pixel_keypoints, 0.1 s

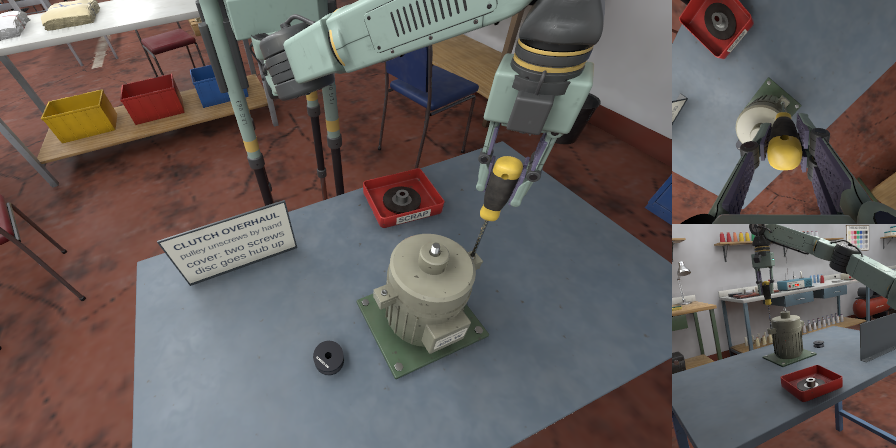R 219 -56 434, 8 67 73, 88 30 -37, 31. Base. Camera 628, -8 -67 -74

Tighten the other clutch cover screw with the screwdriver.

R695310508650427512676451499 B500500500
